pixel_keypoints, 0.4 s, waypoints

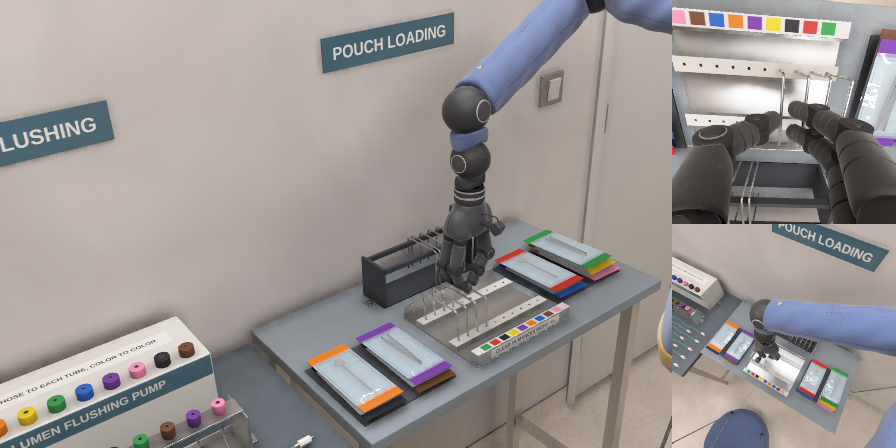R 272 114 1431, 6 90 42, -82 29 -49, 6, tips 0 -14 176, 15 14 178, -15 13 178. Base. Camera 859, -6 -90 -44

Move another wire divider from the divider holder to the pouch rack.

R593453577600523575589529573t500499500i500501500m500501500 B500500500
